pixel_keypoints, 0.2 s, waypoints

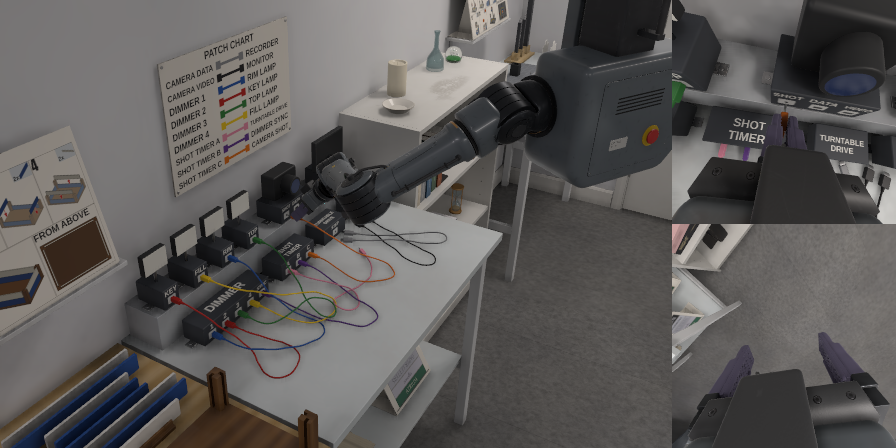R 809 -243 2268, 0 86 51, 88 -24 40, 94. L -106 -28 1986, -56 47 68, 53 -43 73, 10. Base. Camera 1126, 0 -86 -51

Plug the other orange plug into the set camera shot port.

R754335500 L482451502461481500457485504 B500500500
